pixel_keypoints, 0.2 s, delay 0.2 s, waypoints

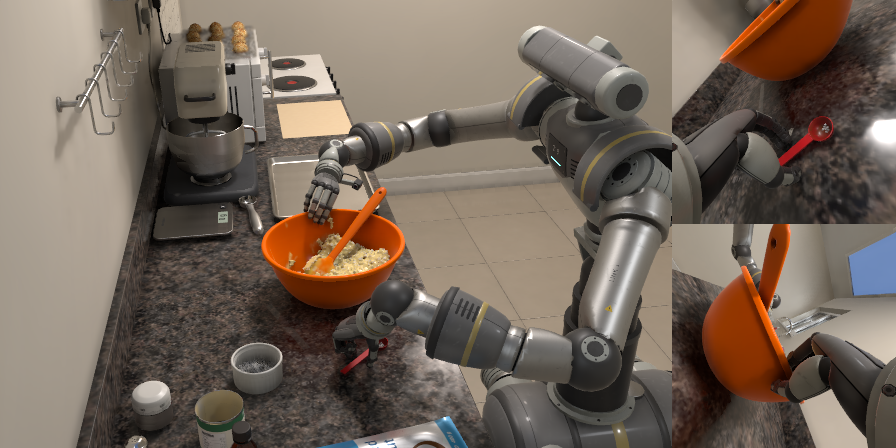R -35 -10 1637, -34 92 -20, 19 -14 -97, 0, tips 13 30 104, 18 41 105, 4 43 105, -10 46 103, -23 39 91. L 44 241 1363, 7 86 51, 71 32 -63, 32, tips 13 -17 104, 20 -62 105, 6 -61 105, -9 -34 56, -18 -33 50. Camera 1769, -3 -89 -46

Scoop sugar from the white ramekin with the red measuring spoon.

R502418499482493499484491499t503510497i499496498m501496498r500497498l501499500 L519618501532705502514689500t500497501i500503501m500503501r500500499l500500500
